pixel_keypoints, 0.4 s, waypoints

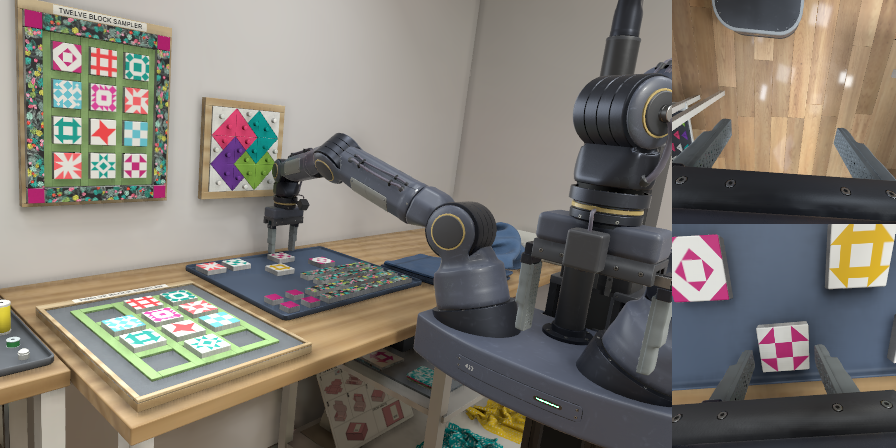R -158 69 1528, -9 98 20, -70 8 -71, 64. L 248 114 532, -9 98 20, 70 20 -69, 110. Base. Camera 421, 9 -98 -19

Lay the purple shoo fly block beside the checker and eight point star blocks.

R448479501 L765494500813704500682636500 B500500500
